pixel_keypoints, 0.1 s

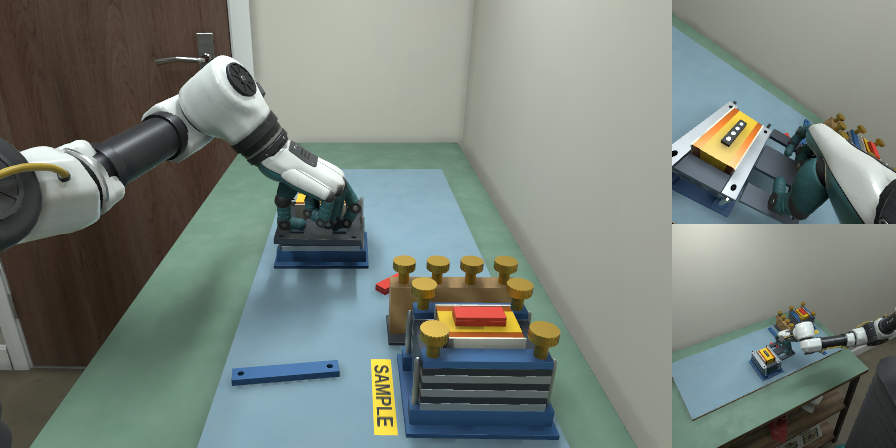R -25 12 733, 2 87 49, 100 0 -4, 20, tips 18 24 107, 19 71 109, 6 45 62, -10 43 56, -22 42 51. Base. Camera 398, -1 -91 -41

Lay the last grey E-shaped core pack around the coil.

R476389501472509505489509505t501518492i502482491m500500500r500500500l500500500 B500500500
